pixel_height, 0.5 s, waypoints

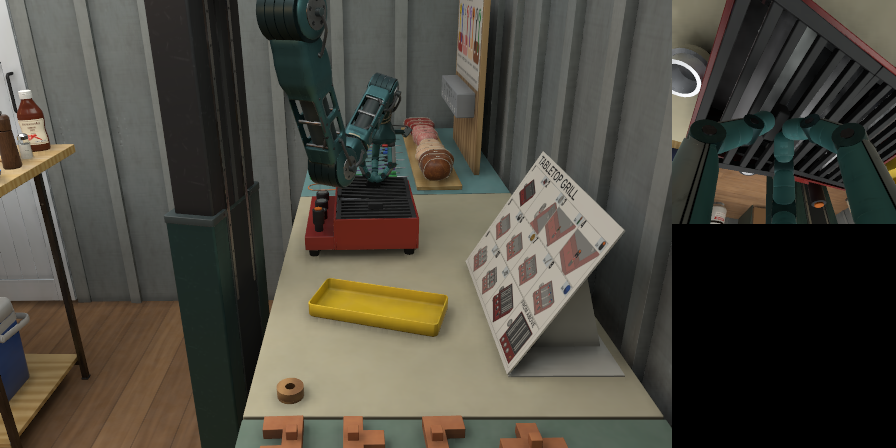R 86 495 1469, -8 99 -13, -1 -13 -99, 6, tips 0 -19 153, 7 4 148, -7 4 148. Base. Camera 627, -1 39 92, 100 3 0

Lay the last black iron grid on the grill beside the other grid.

R374179126492500496494t500517492i492495494m508495494 B500500500
